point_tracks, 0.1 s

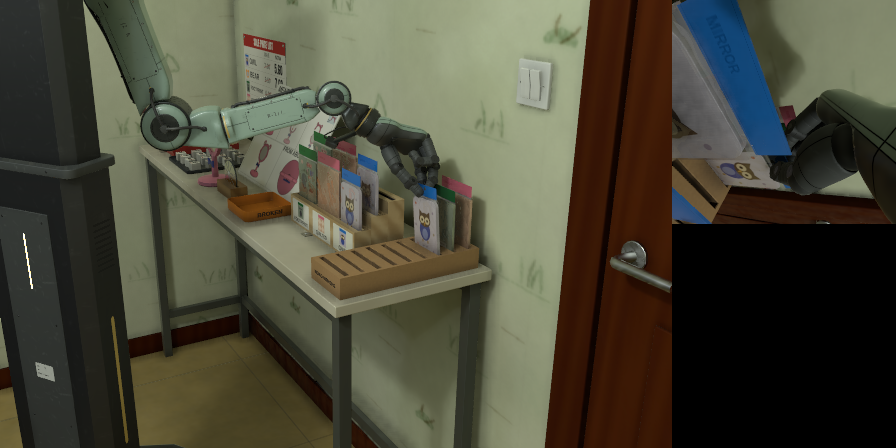R 180 -76 1578, 39 90 -20, 84 -26 47, 0, tips 20 46 149, 31 62 150, 8 61 149, -14 48 77. Base. Camera 1472, -1 -94 -34
0: (398.0, 136.2, 1.602)
1: (417.3, 187.7, 1.573)
2: (424.8, 185.4, 1.583)
3: (0.020, 0.046, 0.149)
4: (0.031, 0.062, 0.150)
5: (0.008, 0.061, 0.149)
6: (-0.014, 0.048, 0.077)
base: (0.000, 0.000, 0.000)

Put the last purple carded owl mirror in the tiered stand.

0: (398.0, 121.3, 1.592)
1: (417.2, 172.8, 1.564)
2: (424.8, 170.7, 1.573)
3: (0.022, 0.072, 0.138)
4: (0.028, 0.051, 0.145)
5: (0.007, 0.050, 0.143)
6: (-0.014, 0.048, 0.073)
